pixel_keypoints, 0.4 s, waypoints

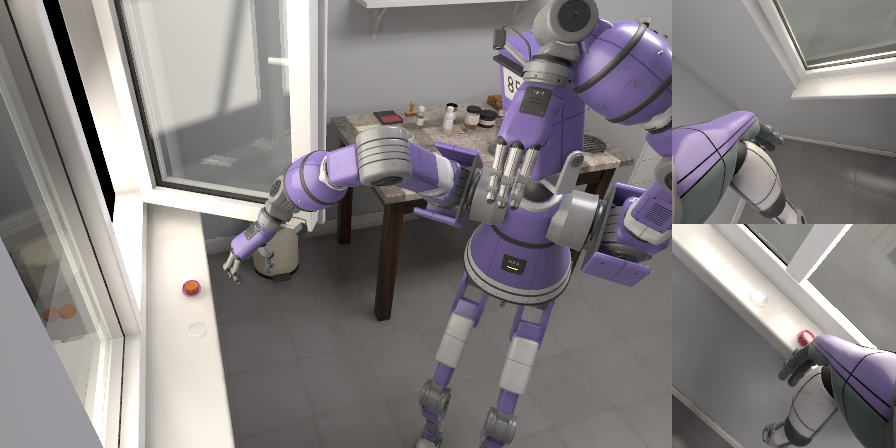R -198 118 1160, -2 76 65, -91 25 -33, 57, tips 15 11 124, 23 83 126, 6 83 125, -10 40 66. L 259 -76 740, 4 72 70, 46 -63 62, 96, tips 15 12 123, 21 -106 124, 4 -106 125, -13 -107 122. Camera 1783, 2 -81 -59

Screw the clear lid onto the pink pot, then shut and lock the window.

R364532394384584405356613378t500500500i500500500m500500500r500500501 L685321500
